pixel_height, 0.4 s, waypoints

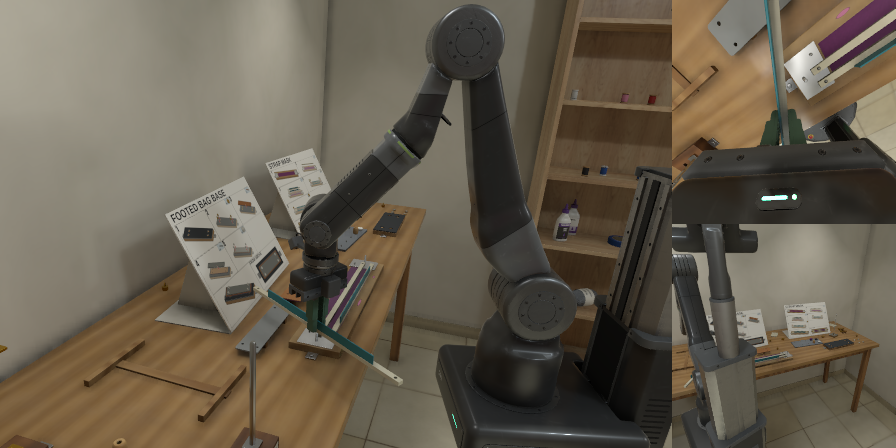R -11 474 806, -1 100 0, 74 1 68, 11. Base. Camera 571, 2 31 95, 100 -6 0

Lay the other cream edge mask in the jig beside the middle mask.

R331294092500557499489 B500500500
